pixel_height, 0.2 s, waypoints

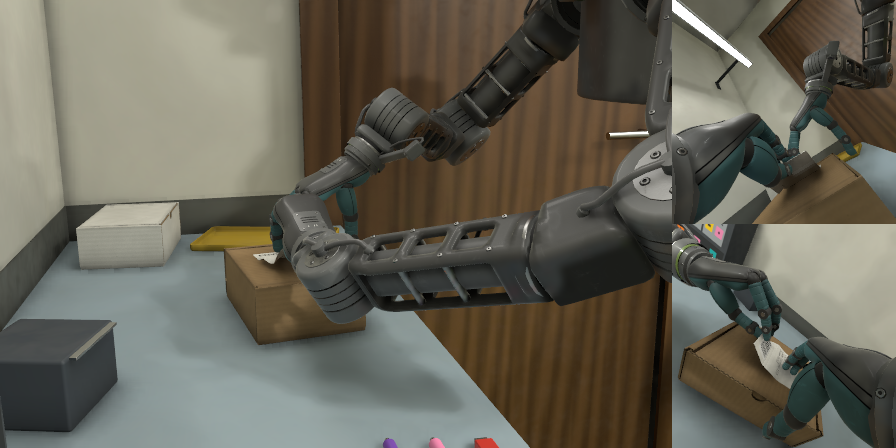R -32 265 1051, -13 99 -4, -94 -14 -31, 80, tips 15 -1 125, 21 94 125, 4 94 125, -13 94 121. L -58 237 965, -28 53 80, 17 85 -50, 0, tips 15 -43 123, 20 -52 125, 3 -52 124, -11 -44 120. Base. Camera 349, 0 21 98, 100 2 0

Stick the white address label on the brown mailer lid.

R318253073500500499501t500501500i500500500m500500500r500500500 L296242112500500500500t502484493i499512495m502506497r500500500 B500500500
